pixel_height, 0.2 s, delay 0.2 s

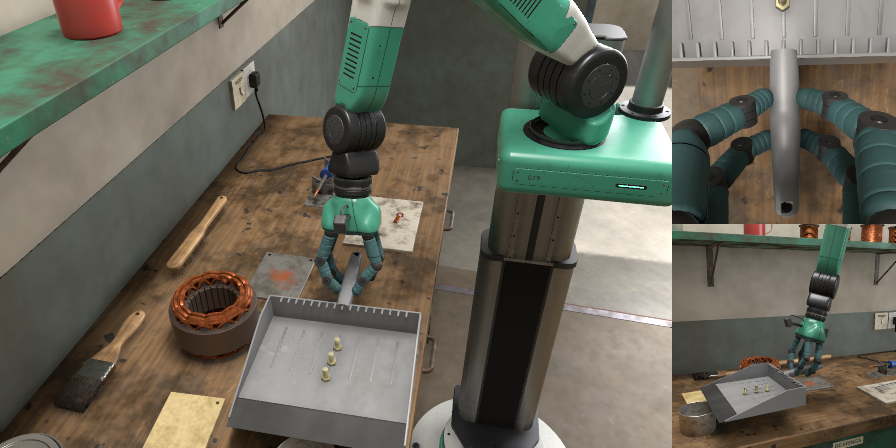R 6 604 720, -5 95 -30, -98 2 21, 15, tips 19 -15 146, 18 17 146, -18 16 146, -18 -14 145. Camera 724, -2 56 83, 100 3 0

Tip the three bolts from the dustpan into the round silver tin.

R347273148511500499485t500531482i500458472m500457472r500540474
